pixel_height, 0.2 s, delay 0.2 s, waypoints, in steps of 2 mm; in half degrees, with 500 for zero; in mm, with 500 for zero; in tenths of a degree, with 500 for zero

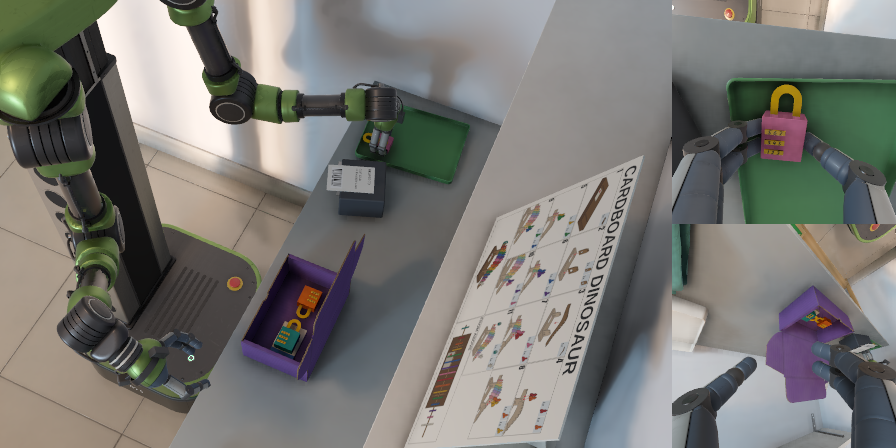R -210 1449 573, 66 71 25, -36 0 93, 59, tips 0 -39 145, 12 38 147, -12 38 146. L 183 1666 1279, 0 100 0, 40 0 91, 36, tips 0 26 144, 12 -28 146, -12 -28 147. Base. Camera 2471, 3 85 52, 100 -4 0

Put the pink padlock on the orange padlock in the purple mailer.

R196364511500500501501t500500500i500500500m500501500 L384122449498546501486t500481493i500517496m500517496 B500500500
